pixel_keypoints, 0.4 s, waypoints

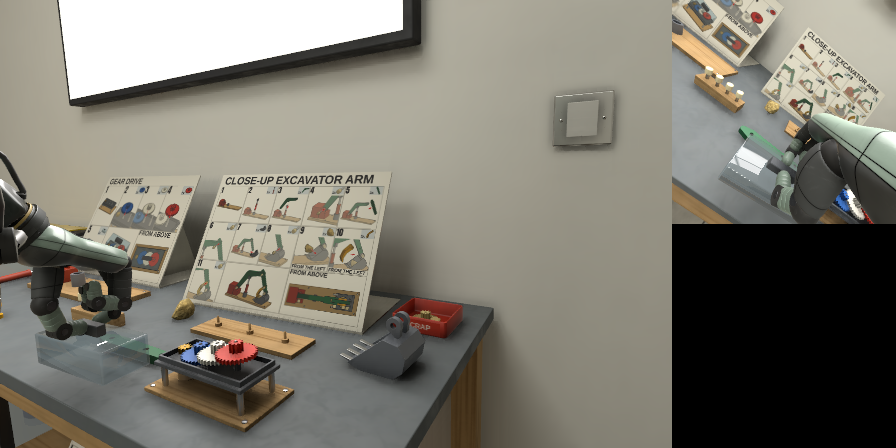R -331 148 565, 6 98 19, 50 -20 84, 1, tips 22 39 128, 25 68 131, 8 52 79, -13 49 71. Base. Camera 280, -3 -99 -14

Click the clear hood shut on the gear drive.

R257446465267583469279577463t501507497i501494497m500501497r500502497 B500500500
